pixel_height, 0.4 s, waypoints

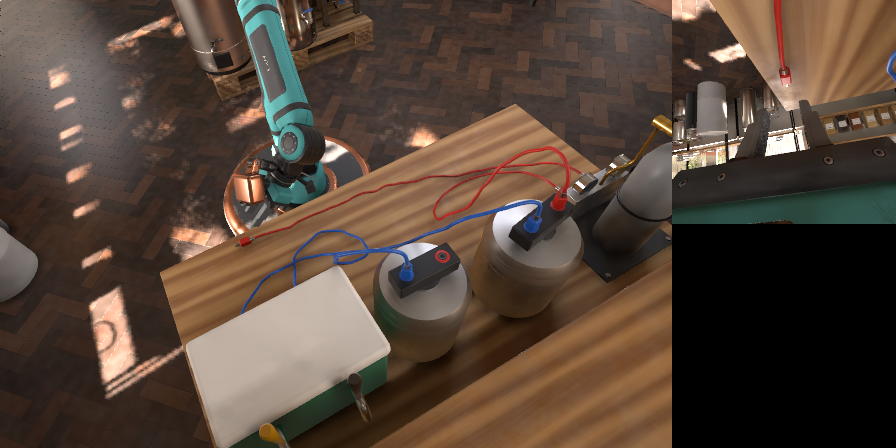R -283 809 607, -64 70 -31, 44 0 -90, 37. Camera 893, -8 82 57, 100 10 0

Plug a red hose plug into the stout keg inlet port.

R252217079500500501500
